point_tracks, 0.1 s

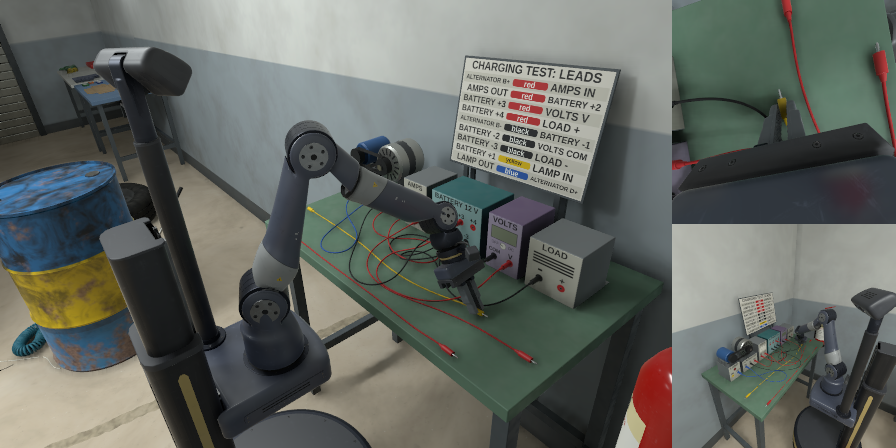R 320 190 1036, 40 92 6, -77 37 -52, 11. Base. Camera 723, -10 -87 -48
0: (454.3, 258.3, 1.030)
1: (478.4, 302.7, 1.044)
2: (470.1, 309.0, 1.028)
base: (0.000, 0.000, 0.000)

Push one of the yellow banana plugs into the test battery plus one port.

0: (451.9, 245.0, 1.014)
1: (476.0, 290.0, 1.030)
2: (471.4, 294.3, 1.018)
